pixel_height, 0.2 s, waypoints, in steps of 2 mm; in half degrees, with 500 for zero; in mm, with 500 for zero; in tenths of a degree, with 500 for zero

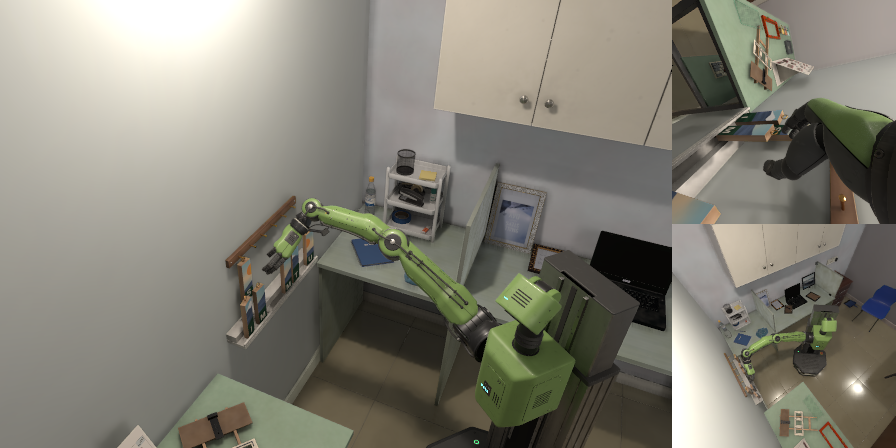R -203 1081 1349, -62 77 15, -25 -1 -97, 54, tips 25 20 125, 21 89 125, 4 89 125, -10 38 59. Base. Camera 2050, 0 57 82, 100 -1 0

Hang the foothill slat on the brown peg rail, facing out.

R274261476500503498501t500500500i500500501m500500500r500500500 B500500500
